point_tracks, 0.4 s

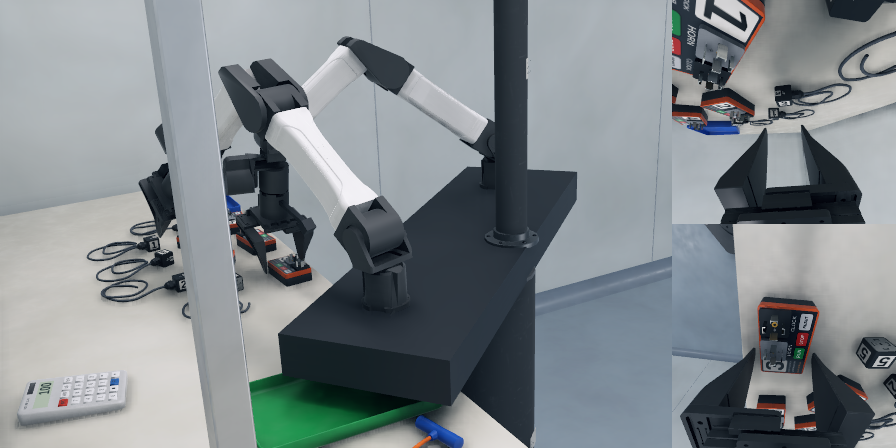R -102 77 1561, -3 87 49, -89 21 -41, 75. L -333 11 1606, -48 47 74, -72 28 -64, 45. Camera 588, -7 -94 -32
0: (282.5, 208.3, 1.502)
1: (304.7, 256.7, 1.580)
2: (260.3, 267.6, 1.541)
10: (190.5, 199.5, 1.517)
11: (156.1, 233.1, 1.586)
12: (183.5, 224.0, 1.627)

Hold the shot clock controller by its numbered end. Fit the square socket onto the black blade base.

0: (275.0, 201.5, 1.528)
1: (303.9, 255.2, 1.580)
2: (259.5, 266.0, 1.541)
10: (188.8, 212.1, 1.532)
11: (154.8, 244.9, 1.601)
12: (182.0, 235.6, 1.642)
